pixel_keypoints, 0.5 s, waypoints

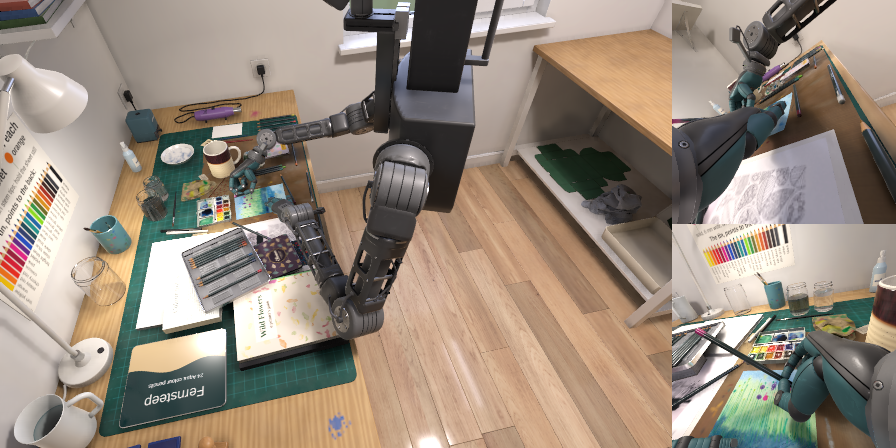R -331 -98 1328, 12 99 5, -99 12 -3, 0, tips 18 37 106, 19 53 108, 7 45 63, -10 43 56. L -174 -12 1299, -10 49 87, 56 75 -36, 21, tips 55 -104 75, 24 -134 108, 5 -146 109, -15 -135 107. Base. Camera 1678, -5 -67 -75

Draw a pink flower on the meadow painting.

R404408501t502516490i503486491r500500500 L449469507453502506449494503t500500500i500509507m500502502r500504503
